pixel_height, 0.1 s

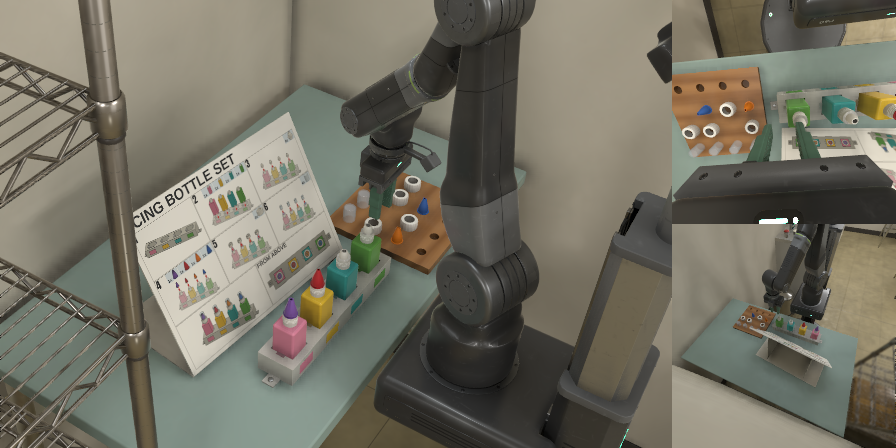R 148 1077 1301, -1 100 0, -53 -1 -85, 32. Base. Camera 1242, 4 65 76, 100 -6 0

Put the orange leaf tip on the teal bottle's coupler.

R390205136501500499500 B500500500
